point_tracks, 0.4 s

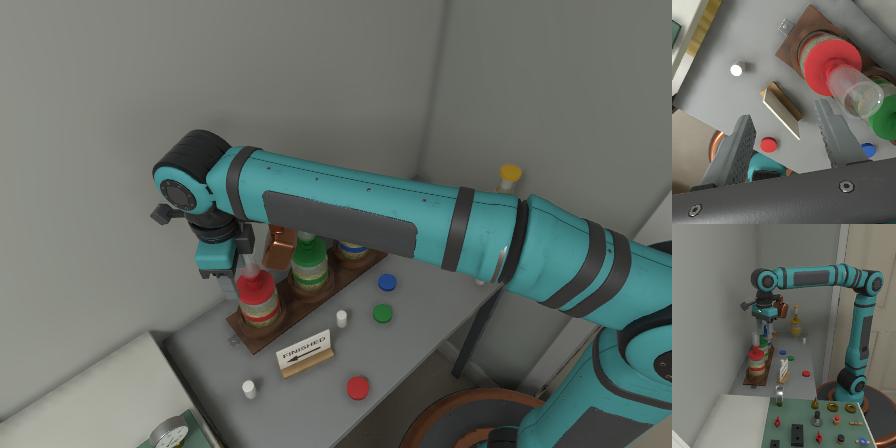R -166 87 682, 2 68 74, 0 -74 68, 52. Camera 1595, -2 -68 -73
0: (217.1, 227.0, 0.593)
1: (230.5, 294.6, 0.657)
2: (237.6, 258.4, 0.706)

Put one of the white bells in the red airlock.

0: (215.6, 298.7, 0.591)
1: (229.8, 356.6, 0.658)
2: (234.7, 321.5, 0.700)
